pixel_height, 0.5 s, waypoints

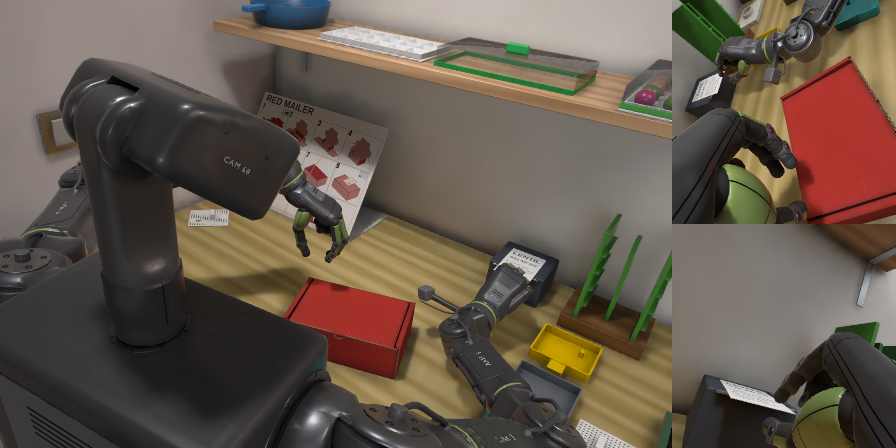R 386 633 897, 47 47 75, 49 -84 22, 6, tips 15 31 125, 16 62 126, 7 44 75, -10 40 66, -22 39 60. L -3 556 854, 0 100 0, -99 0 15, 29, tips 15 -25 124, 23 -69 125, 7 -68 125, -10 -40 66, -22 -39 59. Base. Camera 715, 3 50 87, 100 -6 0

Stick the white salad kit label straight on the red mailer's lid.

R511273082501500499494t499510500i501490500m500500500l500500500 L317251159500500500501t500500500i500500500m500500500r500500500l500500500 B500500500
